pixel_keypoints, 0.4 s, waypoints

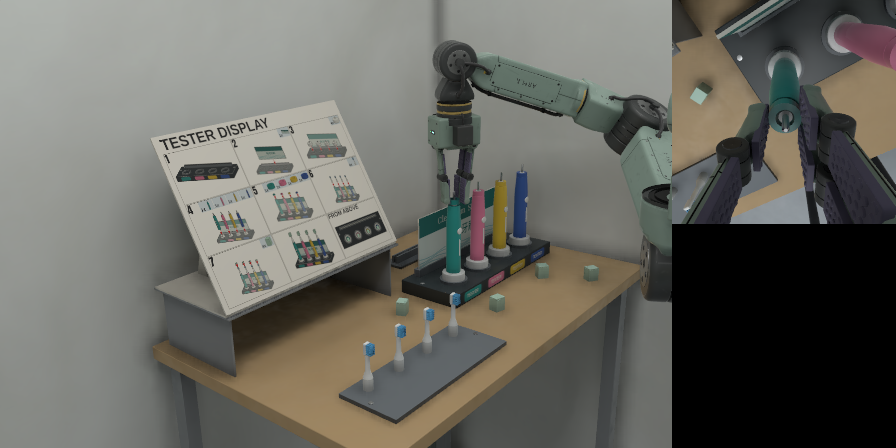R 222 -58 1370, 4 95 31, 95 -13 27, 20. Base. Camera 1442, -4 -95 -31

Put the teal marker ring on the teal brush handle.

R616362501611457503620455499 B500500500
